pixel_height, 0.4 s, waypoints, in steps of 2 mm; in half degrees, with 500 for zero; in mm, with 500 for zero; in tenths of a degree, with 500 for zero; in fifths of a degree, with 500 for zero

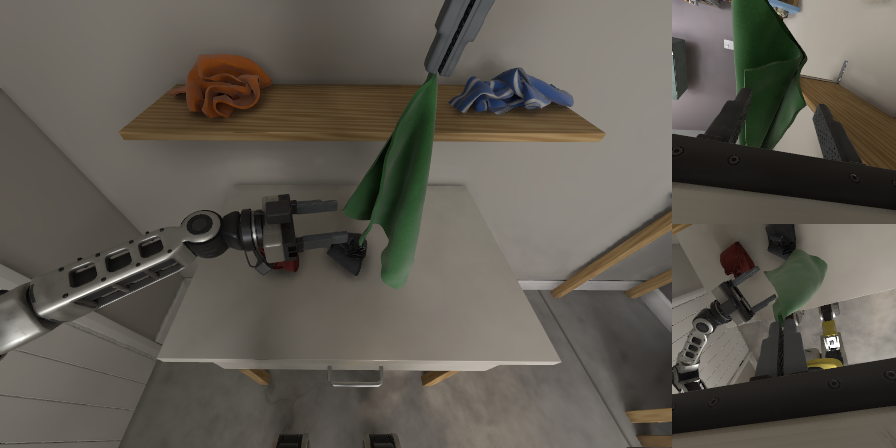R 98 64 261, -18 98 7, 98 18 -9, 2. L -2 313 283, 97 8 22, -22 0 98, 66. Base. Head 0 49. Camera 1345, 0 75 66, 100 0 0

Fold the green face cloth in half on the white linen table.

R441056640500500500501 L334220516 B500500499
